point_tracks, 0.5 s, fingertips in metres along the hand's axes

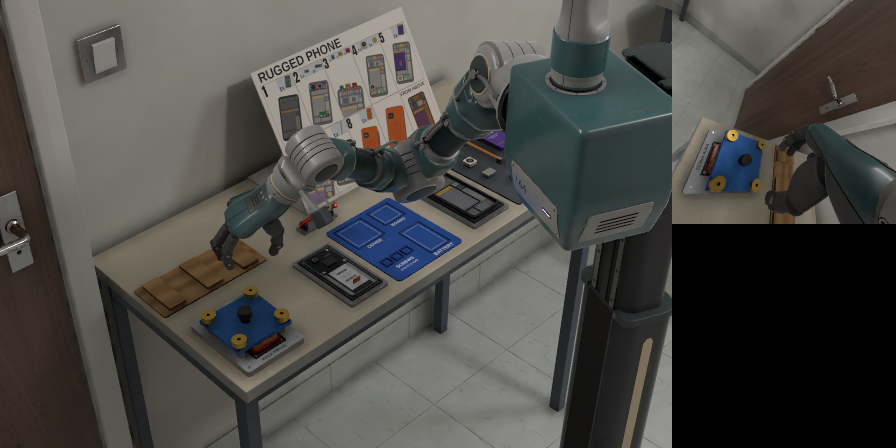R -139 50 1676, -6 62 78, -95 21 -25, 60, tips 15 9 124, 24 84 126, 6 85 125, -10 40 66, -21 39 60. Base. Camera 1205, -2 -80 -60
0: (250.2, 206.9, 1.582)
1: (273.7, 247.9, 1.686)
2: (226.7, 258.6, 1.666)
3 thumb: (0.015, 0.009, 0.124)
4 index: (0.024, 0.084, 0.126)
5 middle: (0.006, 0.085, 0.125)
6 ring: (-0.010, 0.040, 0.066)
7 little: (-0.021, 0.039, 0.060)
base: (0.000, 0.000, 0.000)

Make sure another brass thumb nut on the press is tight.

done
